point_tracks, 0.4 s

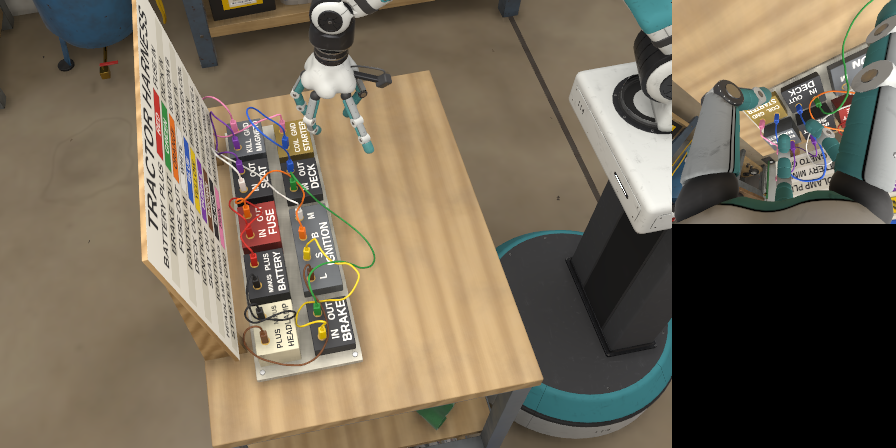R -14 -207 1327, -4 57 82, -94 27 -23, 60, tips 0 -38 147, 113 -37 129, 22 31 147, -22 31 146, -113 -36 129. Base. Camera 1171, -5 -55 -84
0: (329.4, 66.9, 1.228)
1: (346.9, 109.7, 1.336)
2: (307.7, 119.3, 1.317)
3: (0.000, -0.038, 0.147)
4: (0.113, -0.037, 0.129)
5: (0.022, 0.031, 0.147)
6: (-0.022, 0.031, 0.146)
7: (-0.113, -0.036, 0.129)
base: (0.000, 0.000, 0.000)

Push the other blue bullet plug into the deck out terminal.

0: (373.4, 44.2, 1.204)
1: (387.9, 89.5, 1.312)
2: (348.6, 99.2, 1.294)
6: (-0.022, 0.031, 0.147)
